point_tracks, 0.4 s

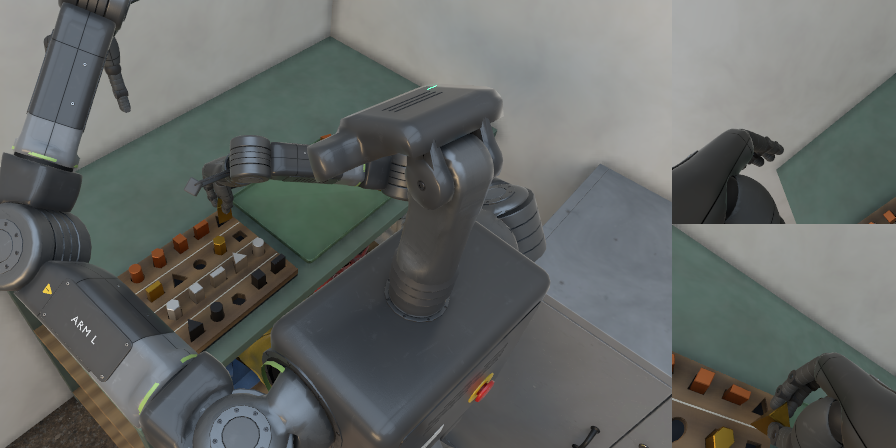R -231 -41 1170, -6 65 75, -59 -63 50, 11, tips 15 33 124, 24 59 125, 5 59 124, -11 43 56, -22 42 51. L -347 -207 863, -7 65 75, 69 58 -44, 96, tips 15 12 123, 21 -106 124, 4 -106 125, -13 -107 122, -28 -104 102. Base. Camera 992, 7 -65 -75
0: (215.4, 159.0, 1.079)
1: (224.7, 207.4, 1.162)
2: (217.2, 198.1, 1.177)
3: (0.015, 0.033, 0.124)
4: (0.024, 0.059, 0.125)
5: (0.005, 0.059, 0.124)
6: (-0.011, 0.043, 0.056)
7: (-0.022, 0.042, 0.051)
10: (81.2, 9.1, 0.772)
11: (122.9, 102.9, 0.837)
12: (83.1, 66.3, 0.888)
13: (0.015, 0.012, 0.123)
14: (0.021, -0.106, 0.124)
15: (0.004, -0.106, 0.125)
16: (-0.013, -0.107, 0.122)
17: (-0.028, -0.104, 0.102)
base: (0.000, 0.000, 0.000)

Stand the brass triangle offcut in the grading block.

0: (180.4, 188.6, 1.025)
1: (191.8, 235.3, 1.111)
2: (185.7, 229.2, 1.119)
3: (0.015, 0.040, 0.122)
4: (0.022, 0.053, 0.123)
5: (0.006, 0.055, 0.123)
6: (-0.011, 0.043, 0.055)
7: (-0.022, 0.041, 0.051)
10: (80.8, 9.4, 0.772)
11: (122.6, 103.2, 0.837)
12: (82.8, 66.6, 0.888)
